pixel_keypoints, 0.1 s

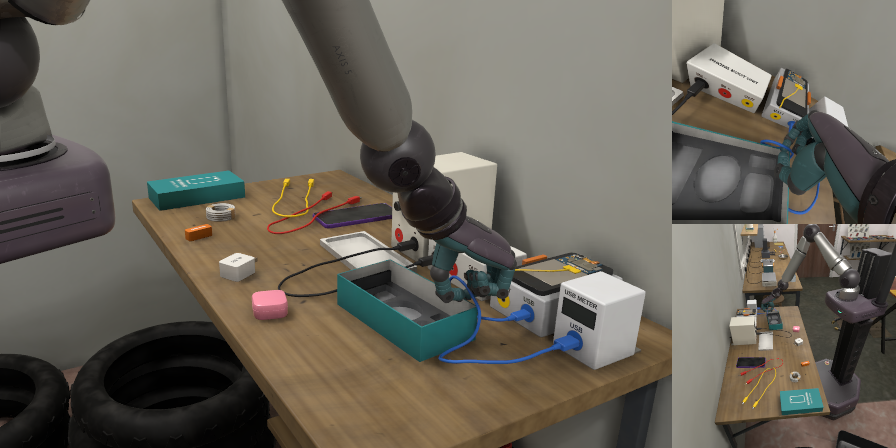R 161 97 776, -3 90 43, 95 -11 29, 0, tips 18 37 107, 19 52 108, 6 43 74, -10 40 66, -21 39 59. Base. Camera 408, 0 -94 -35

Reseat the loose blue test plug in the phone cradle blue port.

R642485492t500503500i500499500m500500499r500500500l500500500 B500500500
